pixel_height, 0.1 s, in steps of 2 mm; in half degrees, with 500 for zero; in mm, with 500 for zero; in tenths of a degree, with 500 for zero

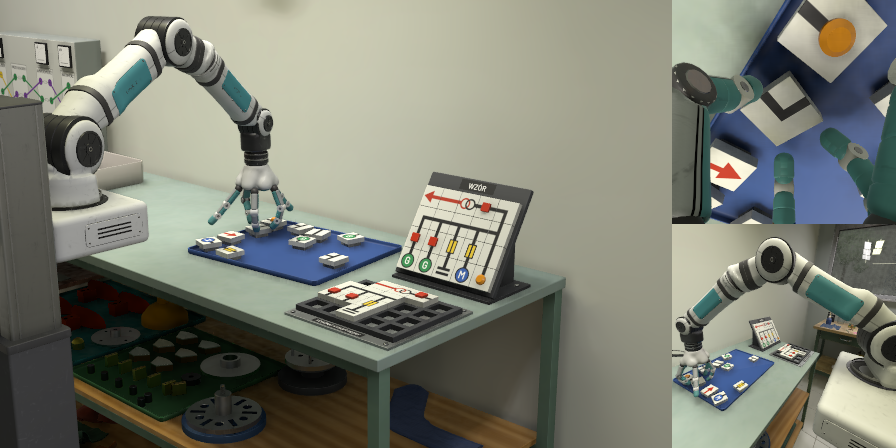R -199 673 2412, 0 100 0, 54 0 -84, 61, tips 0 -39 146, 111 -36 131, 23 31 147, -23 31 147, -111 -36 131. Base. Camera 1574, 0 27 96, 100 1 0

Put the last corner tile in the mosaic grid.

R258225446500500501499t500499501i502500498m500500500r500500500l497499497 B500500500
